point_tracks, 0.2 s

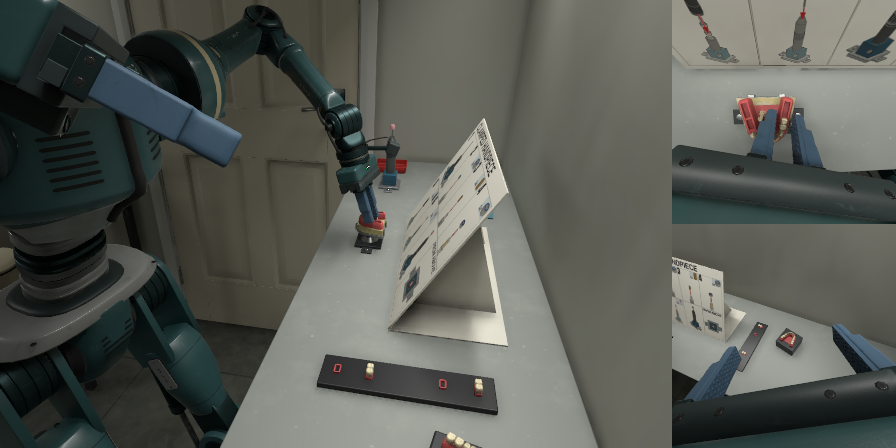R -84 -59 302, 82 43 37, 29 23 -93, 110. L 76 -20 978, 29 90 32, -43 42 -80, 19. Base. Camera 504, -1 -89 -45
0: (17.2, 29.0, 0.258)
1: (207.5, 130.6, 0.362)
2: (213.8, 140.9, 0.242)
10: (354.7, 161.9, 0.940)
11: (366.4, 217.6, 0.963)
12: (373.0, 210.4, 0.994)
base: (0.000, 0.000, 0.000)

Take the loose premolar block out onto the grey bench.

0: (17.4, 29.2, 0.258)
1: (207.6, 130.8, 0.363)
2: (213.9, 141.1, 0.242)
10: (354.7, 156.4, 0.935)
11: (366.6, 212.6, 0.957)
12: (373.2, 205.5, 0.989)
